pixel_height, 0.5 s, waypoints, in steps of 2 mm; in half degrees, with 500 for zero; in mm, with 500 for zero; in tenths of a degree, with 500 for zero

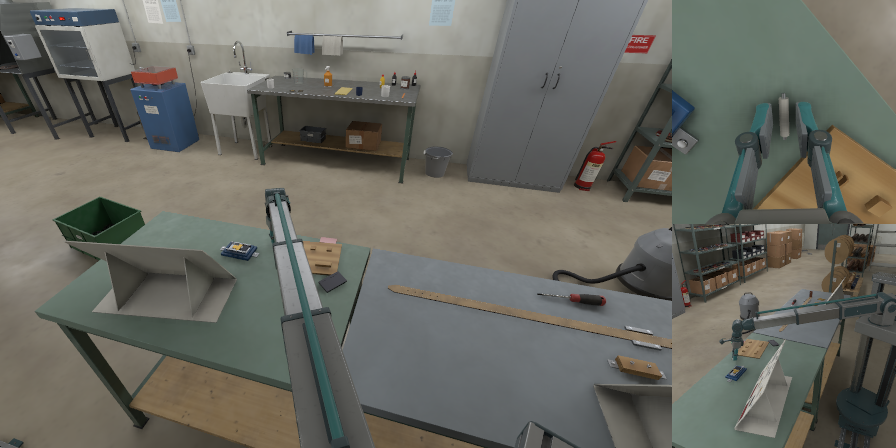R -240 848 1070, -9 98 16, 86 0 51, 22. Base. Camera 1716, 0 58 81, 100 0 0

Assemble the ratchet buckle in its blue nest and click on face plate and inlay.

R277239434500500500486 B500500500
